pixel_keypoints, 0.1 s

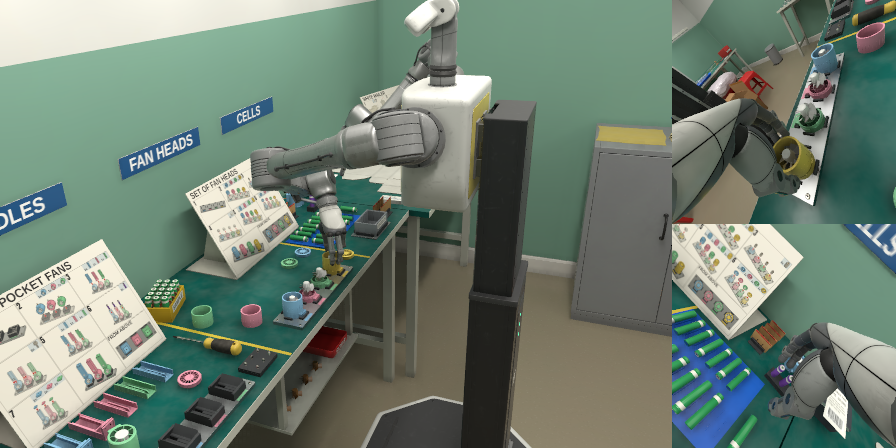R -16 -191 2185, 3 92 40, -99 -3 13, 56, tips 13 15 134, 25 87 136, 7 87 136, -11 43 71. L -15 95 1785, 3 92 39, -35 -36 87, 59, tips 12 -13 134, 26 -87 135, 7 -88 136, -11 -46 61. Base. Camera 863, -4 -92 -40

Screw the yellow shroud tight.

R494375500507422500484422500t500500500i500500500m500499500r500500499 L492492499484539496505552504t500501500i500500500m500500500r500501506 B500500500
